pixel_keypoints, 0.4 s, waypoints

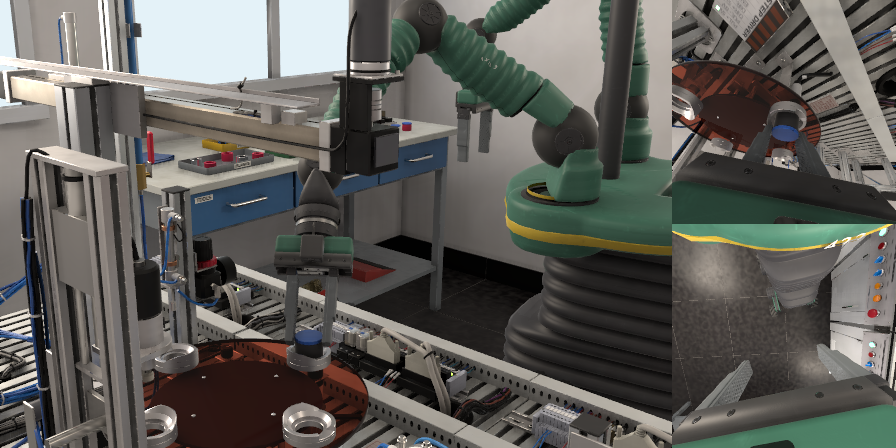R 316 -166 1767, 0 96 29, -54 24 -80, 110. L -38 157 1081, -6 92 -39, 100 3 -8, 40. Base. Camera 569, 0 -96 -29

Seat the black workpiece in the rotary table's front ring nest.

R638313500 L478547500491667500453665500 B500500500
